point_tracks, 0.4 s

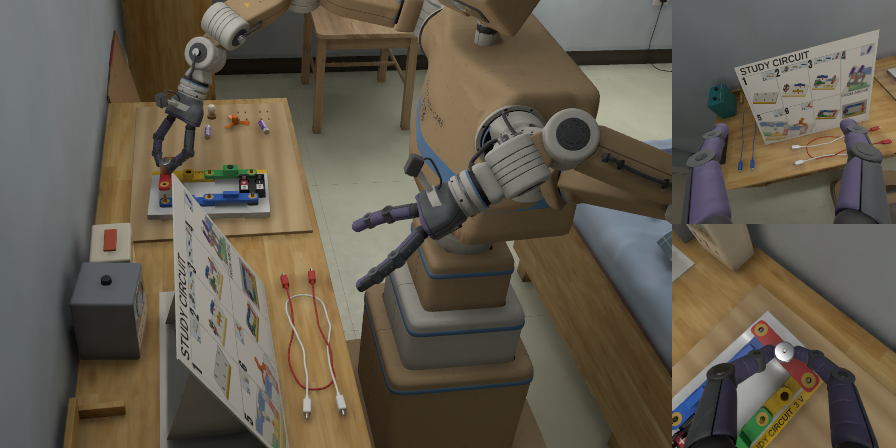R -352 -126 1659, -38 91 16, -76 -40 51, 17, tips 0 -17 145, 0 16 146. L 38 38 1094, -84 48 26, -2 -50 86, 126, tips 0 75 146, 0 -74 147. Base. Camera 1016, 5 -79 -60
0: (185.1, 107.6, 1.640)
1: (170.8, 165.1, 1.650)
2: (159.3, 158.7, 1.669)
3: (0.000, -0.017, 0.145)
4: (0.000, 0.016, 0.146)
10: (439.3, 208.5, 1.063)
11: (360.2, 224.0, 1.157)
12: (365.1, 281.2, 1.031)
13: (0.000, 0.075, 0.146)
14: (0.000, -0.074, 0.147)
base: (0.000, 0.000, 0.000)

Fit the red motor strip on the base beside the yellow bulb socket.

0: (185.1, 112.5, 1.648)
1: (168.3, 168.5, 1.659)
2: (161.3, 164.7, 1.669)
3: (0.000, 0.006, 0.133)
4: (0.000, -0.018, 0.126)
10: (439.4, 208.5, 1.063)
11: (360.3, 224.0, 1.157)
12: (365.2, 281.1, 1.031)
